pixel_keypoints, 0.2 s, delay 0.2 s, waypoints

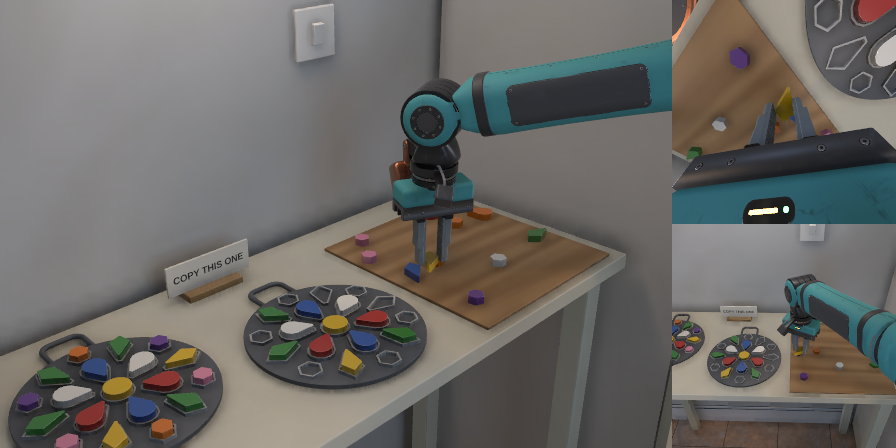R 146 46 1171, 2 90 43, -96 14 -24, 25. Camera 597, -2 -91 -42

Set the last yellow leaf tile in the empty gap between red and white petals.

R560464465566575460552573473
